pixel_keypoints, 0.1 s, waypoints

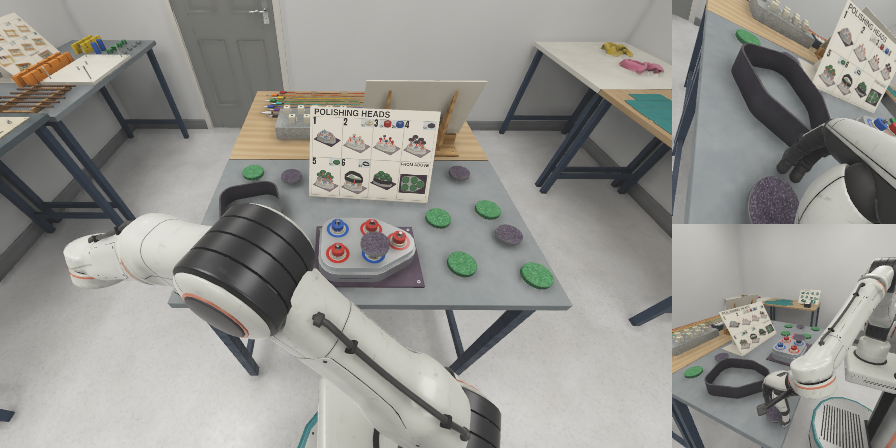R -351 146 778, 0 67 74, 61 -59 53, 90, tips 21 10 176, 34 122 178, 9 122 178, -14 57 94, -31 55 84. Base. Camera 712, 0 -66 -75

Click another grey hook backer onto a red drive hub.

R355542505352604502389559507t500499500i500500500m500499500r500500500l500500500 B500500500
